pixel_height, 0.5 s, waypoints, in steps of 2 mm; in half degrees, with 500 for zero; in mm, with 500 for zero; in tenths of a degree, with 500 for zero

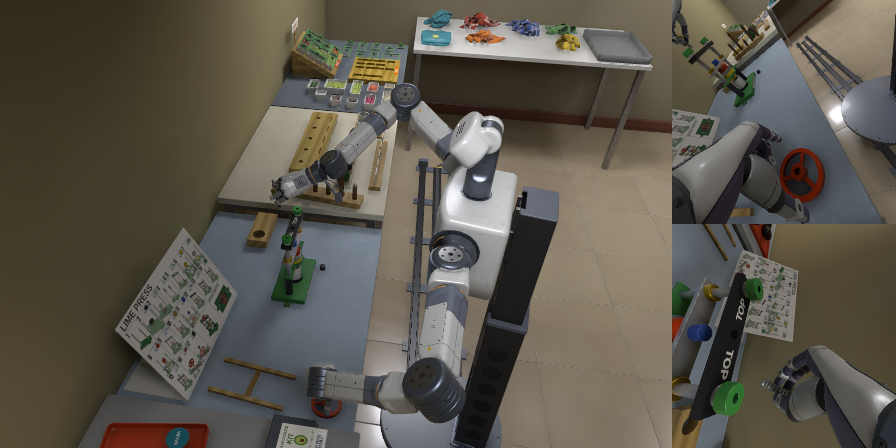R -169 1026 1445, -60 68 42, -65 -11 -75, 6, tips 15 37 123, 23 58 125, 4 58 125, -10 43 56, -22 42 51. L -2 1273 875, 0 100 0, 3 0 -100, 69, tips 15 11 123, 15 -104 124, 6 -44 74, -10 -40 66, -22 -39 59. Base. Camera 2088, 1 62 79, 100 -2 0

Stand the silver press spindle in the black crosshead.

R286205534526475524494t502527488i497486494m500485492r500500500l500500500 L326392407500500500499t500499500i500500500m500500500r500500500l500500500 B500500500
